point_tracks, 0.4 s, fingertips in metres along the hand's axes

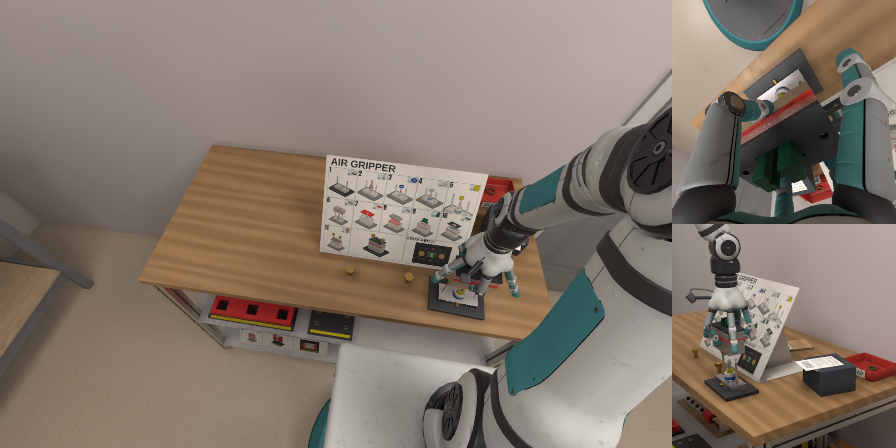R 336 124 791, 0 57 82, 19 -80 56, 45, tips 0 -33 146, 89 -29 145, 16 25 146, -17 24 146, -98 -32 141. Base. Camera 867, 0 -57 -82
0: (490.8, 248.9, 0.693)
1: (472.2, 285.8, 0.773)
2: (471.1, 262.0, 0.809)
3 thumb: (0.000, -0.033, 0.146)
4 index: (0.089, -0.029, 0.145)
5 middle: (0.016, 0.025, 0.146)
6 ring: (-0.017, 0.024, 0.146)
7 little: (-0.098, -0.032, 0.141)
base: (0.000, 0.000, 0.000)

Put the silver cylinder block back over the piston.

0: (490.0, 250.1, 0.695)
1: (471.3, 283.8, 0.779)
2: (470.5, 265.6, 0.808)
3 thumb: (0.000, -0.002, 0.128)
5 middle: (0.011, -0.001, 0.133)
6 ring: (-0.012, -0.002, 0.133)
7 little: (-0.100, -0.032, 0.140)
